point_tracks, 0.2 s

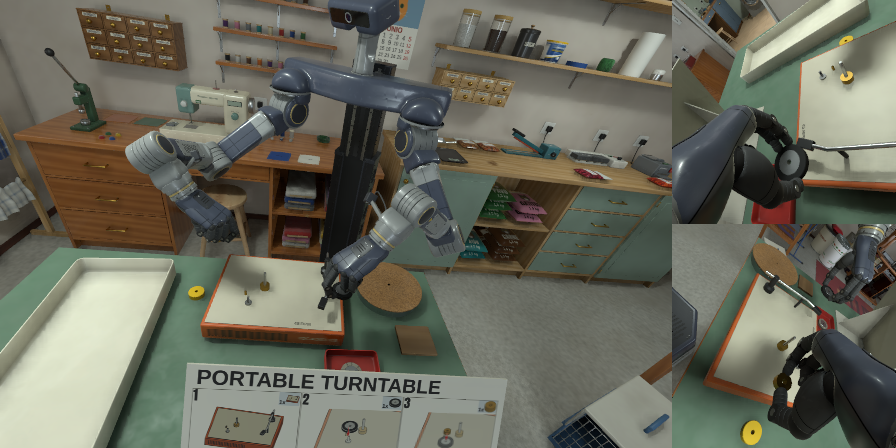R -288 42 725, -15 82 55, 98 21 -5, 8, tips 18 30 107, 19 62 108, 7 45 63, -10 43 56, -22 42 51. L 15 141 665, -16 82 55, 87 -14 47, 41, tips 15 -17 124, 24 -73 126, 6 -73 125, -10 -42 56, -22 -42 51. Base. Camera 634, 14 -82 -56
0: (211.9, 197.5, 0.658)
1: (210.3, 239.2, 0.725)
2: (221.5, 241.8, 0.724)
3: (0.018, 0.030, 0.107)
4: (0.019, 0.062, 0.108)
5: (0.007, 0.045, 0.063)
6: (-0.010, 0.043, 0.056)
7: (-0.022, 0.042, 0.051)
10: (352.2, 244.1, 0.599)
11: (353.1, 283.2, 0.679)
12: (329.5, 289.8, 0.650)
13: (0.015, -0.017, 0.124)
14: (0.024, -0.073, 0.126)
15: (0.006, -0.073, 0.125)
16: (-0.010, -0.042, 0.056)
17: (-0.022, -0.042, 0.051)
base: (0.000, 0.000, 0.000)

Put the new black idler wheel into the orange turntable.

0: (211.9, 197.5, 0.658)
1: (211.9, 239.6, 0.725)
2: (219.8, 241.4, 0.724)
3: (0.018, 0.035, 0.105)
4: (0.020, 0.055, 0.104)
5: (0.007, 0.045, 0.062)
6: (-0.010, 0.043, 0.055)
7: (-0.021, 0.041, 0.052)
10: (326.7, 238.5, 0.595)
11: (327.9, 279.3, 0.671)
12: (308.7, 283.7, 0.650)
13: (0.016, -0.032, 0.122)
14: (0.023, -0.065, 0.124)
15: (0.006, -0.065, 0.123)
16: (-0.010, -0.043, 0.056)
17: (-0.021, -0.041, 0.052)
